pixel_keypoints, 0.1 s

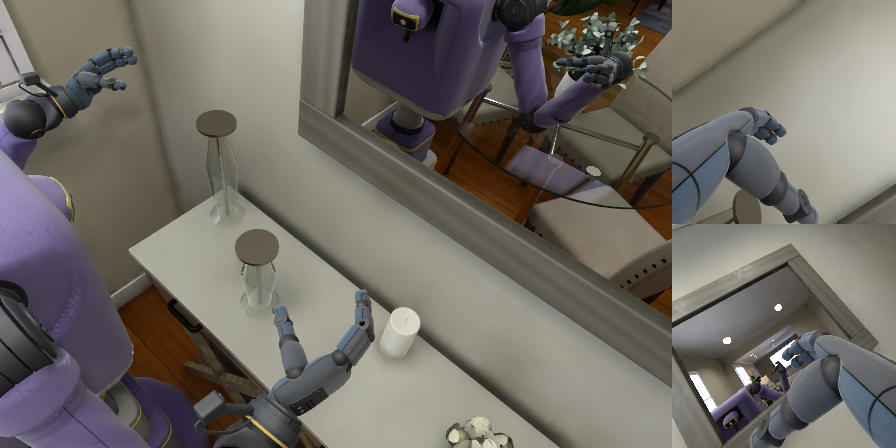R -18 102 546, 0 -78 63, 97 -14 -18, 83, tips 17 -11 104, 26 92 107, 7 92 107. L -423 -306 916, 99 -14 2, 12 78 -62, 83, tips 17 11 104, 26 -92 107, 7 -92 107. Camera 1077, 10 -63 -77

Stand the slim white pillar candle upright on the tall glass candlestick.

R481791532444645527524630528 L233295517
